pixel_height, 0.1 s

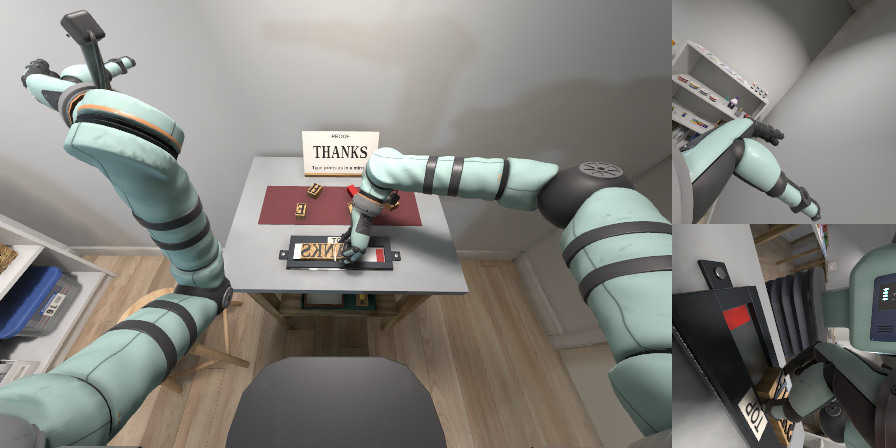R 15 470 241, -53 85 1, 0 1 -100, 22, tips 13 15 104, 14 62 106, 6 37 53. L -334 131 342, -21 3 98, 98 0 21, 81, tips 13 10 103, 18 -89 104, 3 -89 105. Base. Head 0 45. Camera 500, 0 83 56, 100 0 0

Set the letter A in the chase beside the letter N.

R340250029500500499485t501519495i502483496m500500500 L086066369500500500500 B500500500 E500500
